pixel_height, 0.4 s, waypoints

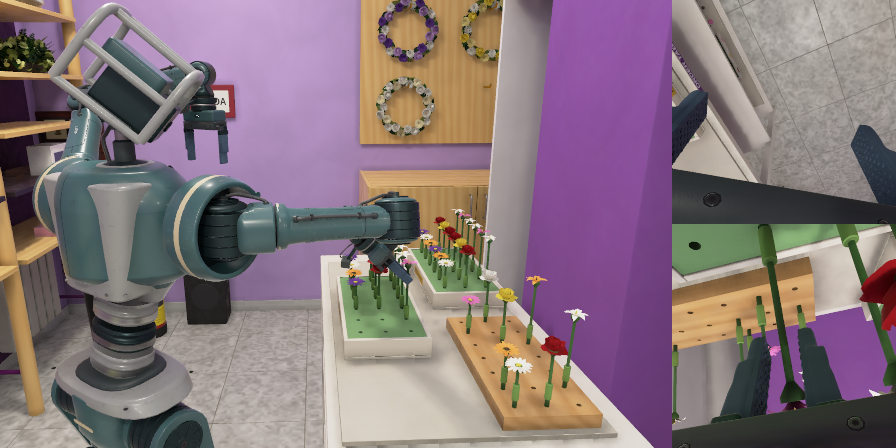R 174 460 1172, 71 70 2, -4 1 100, 22. L -338 174 1300, 0 100 0, -83 0 55, 110. Base. Camera 639, 0 26 96, 100 0 0

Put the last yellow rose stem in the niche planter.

R390256234500500500500 L206156465 B500500500
